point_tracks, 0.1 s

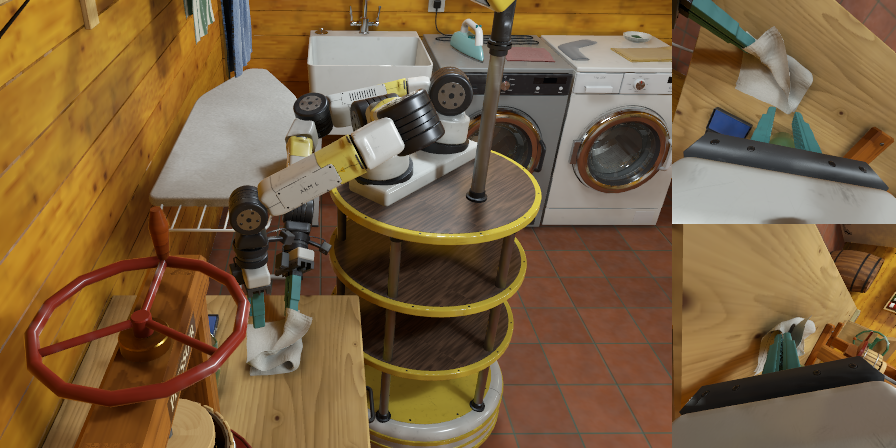R -107 207 1456, -4 93 -37, 57 -28 -77, 2. L -168 195 1298, -1 85 53, 33 50 -80, 31. Camera 986, 1 -85 -53
0: (293.4, 262.2, 1.500)
1: (287.9, 310.9, 1.464)
2: (292.5, 309.4, 1.447)
10: (252.0, 269.2, 1.235)
11: (258.4, 322.4, 1.278)
12: (253.1, 307.6, 1.318)

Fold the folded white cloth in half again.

0: (291.3, 263.0, 1.503)
1: (286.8, 311.8, 1.467)
2: (289.5, 310.1, 1.450)
10: (252.0, 269.2, 1.235)
11: (258.5, 322.4, 1.278)
12: (253.1, 307.6, 1.318)
